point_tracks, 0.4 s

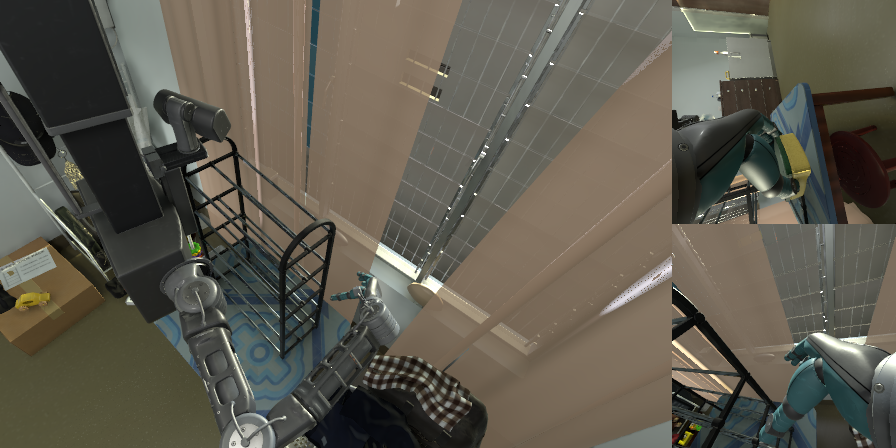R 35 178 1034, -66 4 75, 67 -42 61, 96, tips 15 -12 123, 21 106 124, 4 106 125, -13 107 122. L -714 149 1494, 74 36 57, -9 -78 62, 48, tips 15 -15 124, 21 -78 125, 4 -78 125, -12 -70 122. Base. Camera 1794, 11 -63 -77
0: (378.7, 289.4, 0.944)
1: (333.6, 296.6, 0.998)
2: (359.9, 275.1, 1.069)
3: (0.015, -0.012, 0.123)
4: (0.021, 0.106, 0.124)
5: (0.004, 0.106, 0.125)
6: (-0.013, 0.107, 0.122)
10: (131.1, 249.9, 1.425)
11: (163.6, 252.3, 1.515)
12: (160.2, 266.2, 1.473)
13: (0.015, -0.015, 0.124)
14: (0.021, -0.078, 0.125)
15: (0.004, -0.078, 0.125)
16: (-0.012, -0.070, 0.122)
base: (0.000, 0.000, 0.000)

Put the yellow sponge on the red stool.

0: (378.6, 289.1, 0.945)
1: (333.5, 296.3, 0.999)
2: (359.7, 274.8, 1.070)
5: (0.004, 0.106, 0.126)
10: (131.1, 249.6, 1.426)
11: (163.2, 253.5, 1.511)
12: (160.6, 264.3, 1.478)
13: (0.015, -0.020, 0.124)
14: (0.021, -0.075, 0.125)
15: (0.004, -0.076, 0.125)
16: (-0.012, -0.071, 0.122)
base: (-0.021, 0.075, -0.219)
